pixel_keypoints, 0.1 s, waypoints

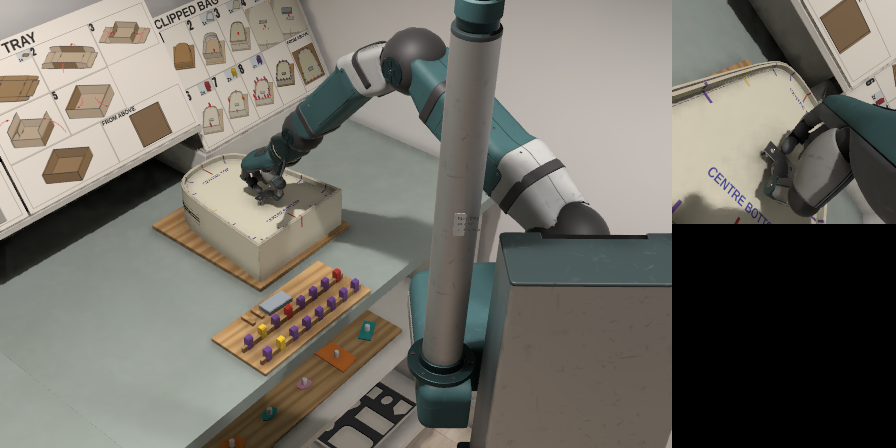R -140 -57 1851, 9 69 72, -81 -37 46, 4, tips 18 33 106, 18 60 108, 6 44 65. Base. Camera 1979, 1 -80 -60

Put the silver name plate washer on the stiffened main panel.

R419398503433465505426460503t500503499i501496497m500500501 B500500500
